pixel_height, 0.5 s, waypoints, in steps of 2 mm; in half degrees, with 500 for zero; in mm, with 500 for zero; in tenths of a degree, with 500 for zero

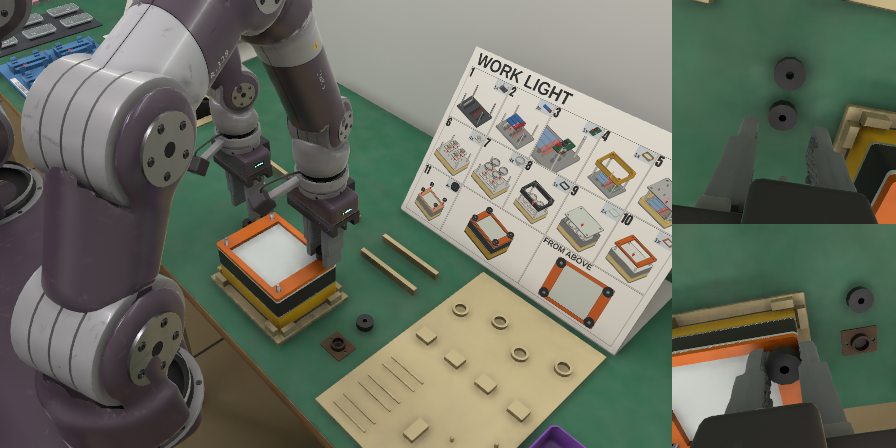R -20 640 646, 0 100 1, 66 0 -75, 24. L -150 686 806, 1 100 0, 66 0 -75, 38. Base. Camera 1543, 0 67 74, 100 0 0

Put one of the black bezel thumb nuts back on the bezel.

R323251450500399499492 L247203429500500500500 B500500500
